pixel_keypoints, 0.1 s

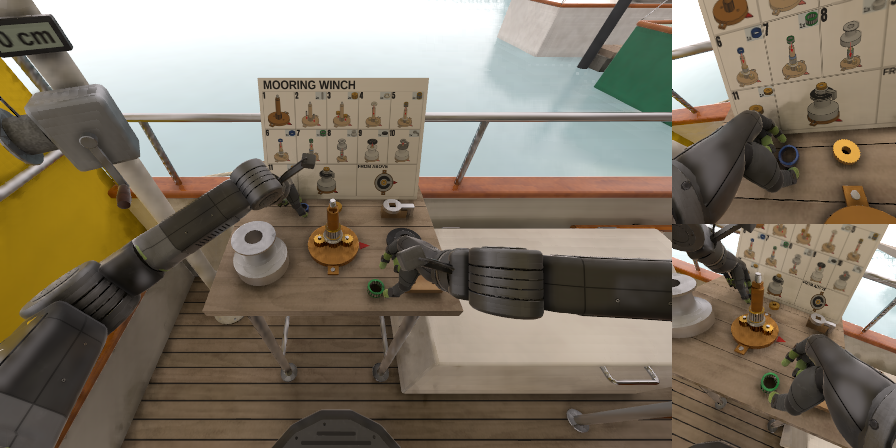R 97 102 474, -39 62 68, 0 -74 67, 29, tips 15 16 125, 15 77 126, 7 44 74, -10 40 66, -22 39 59. L -93 -48 659, 37 52 77, 34 69 -63, 28, tips 15 -17 124, 15 -77 125, 6 -44 74, -10 -40 66, -21 -39 60. Base. Head 0 38. Camera 470, 0 -68 -74

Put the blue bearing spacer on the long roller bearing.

R589524500551593504547564496t500500500m500500500r500500500l500500500 L440427501467480505463465497t500495500i500508500m500500501r500500500l501501500 E501500
